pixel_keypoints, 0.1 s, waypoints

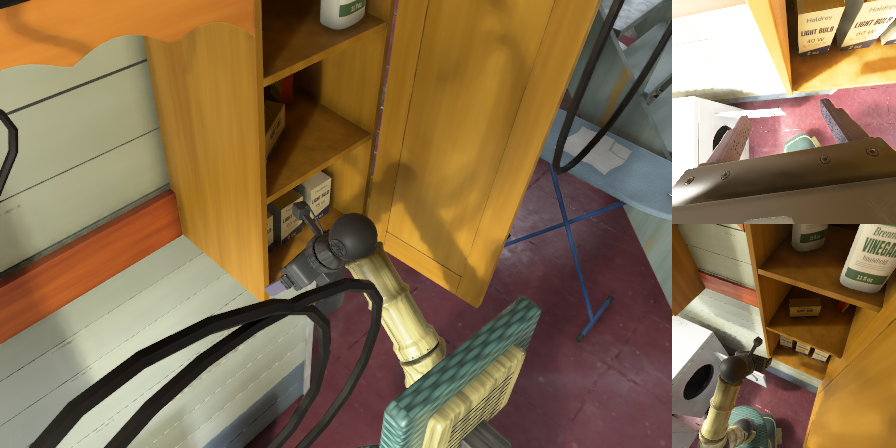R -87 92 1091, -51 32 80, 59 -54 60, 90. Camera 2366, 6 -70 -71

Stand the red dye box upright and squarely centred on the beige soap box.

R503520514448560515486512512
